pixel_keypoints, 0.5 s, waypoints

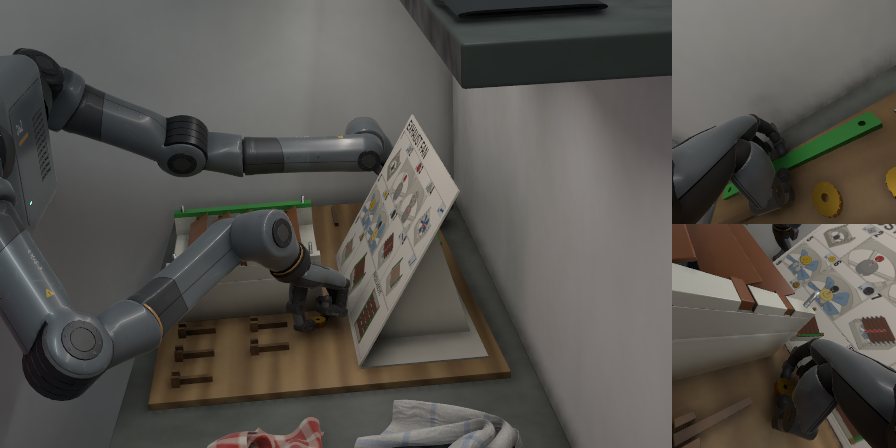R -25 164 1616, 6 93 36, 77 -27 58, 9, tips 17 28 107, 25 63 109, 6 44 66, -13 41 58. L 182 -2 2017, 12 92 38, -96 20 -18, 5, tips 17 -31 107, 25 -62 108, 6 -44 65, -13 -42 57. Base. Camera 741, -5 -93 -36

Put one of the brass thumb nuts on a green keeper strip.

R479538497479644499489638496t501506498i499492496m500500498r500501498 L582396497582482497592479496t501493497i499507497m500499498r500500500 B500500500
